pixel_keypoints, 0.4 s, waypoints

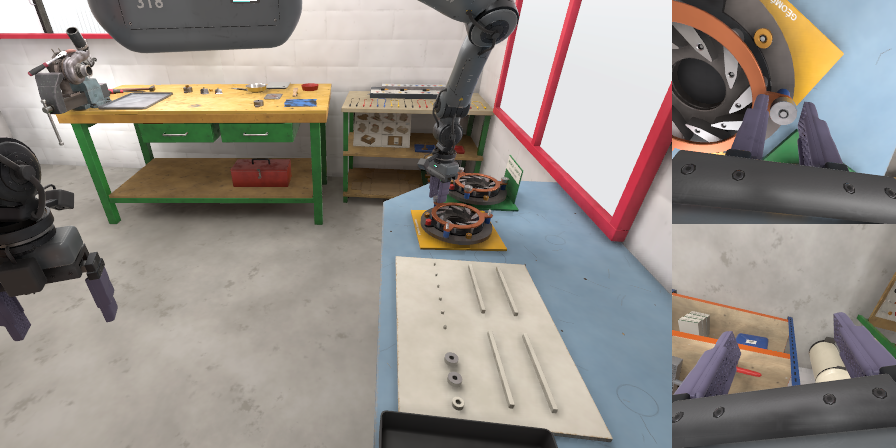R -358 124 487, 1 86 52, 95 -16 25, 94. L 326 -89 1178, 1 85 52, -40 -47 78, 32. Base. Camera 613, -1 -86 -52

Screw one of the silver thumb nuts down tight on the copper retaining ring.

R190526500 L604405500592454494607461505 B500500500
